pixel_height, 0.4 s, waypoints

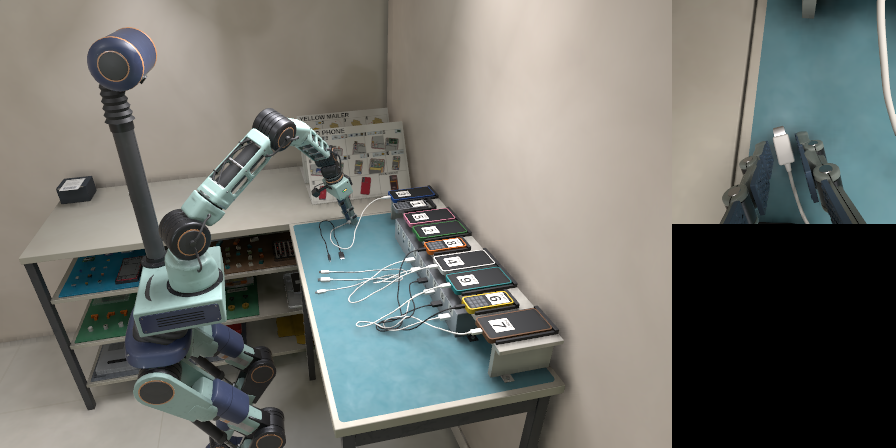R 22 845 1548, 29 94 17, 52 0 -85, 28. Base. Camera 871, -2 49 87, 100 4 0

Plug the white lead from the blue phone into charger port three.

R350216025500500500472
